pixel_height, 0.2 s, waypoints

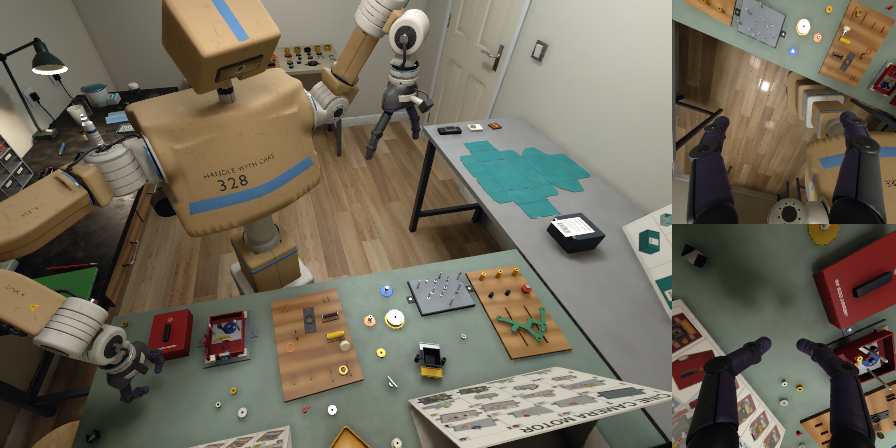R -442 786 267, -4 100 7, 29 -6 95, 29, tips 0 -23 146, 0 23 146. L 135 410 673, 0 100 0, -81 0 -58, 126, tips 0 75 146, 0 -74 147. Base. Camera 888, -1 71 70, 100 1 0

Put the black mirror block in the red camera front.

R121396100501528506501t500500500i500500500 L393143478 B500500500
